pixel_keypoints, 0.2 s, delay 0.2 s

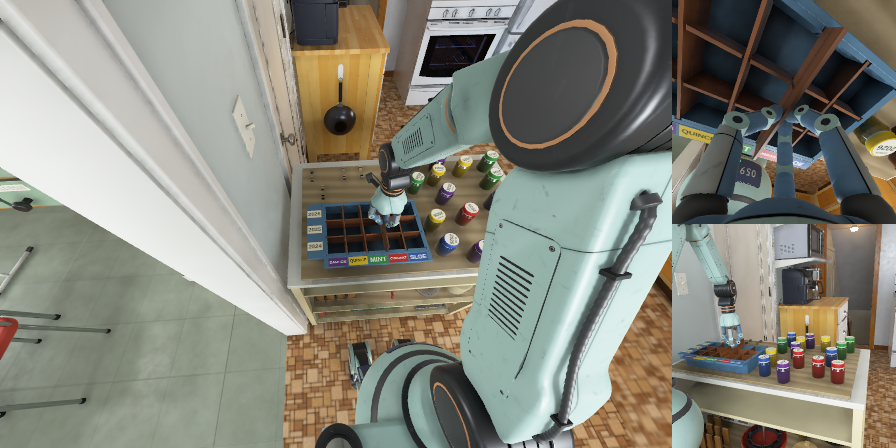R 150 -10 699, 5 53 84, 100 -7 -1, 0, tips 0 -9 146, 5 4 145, -5 4 145. Base. Head -4 58. Camera 684, 0 -53 -85

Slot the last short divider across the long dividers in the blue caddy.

R551468540535502534554500534t500530478i468480467m533480467 B500500500 E500499
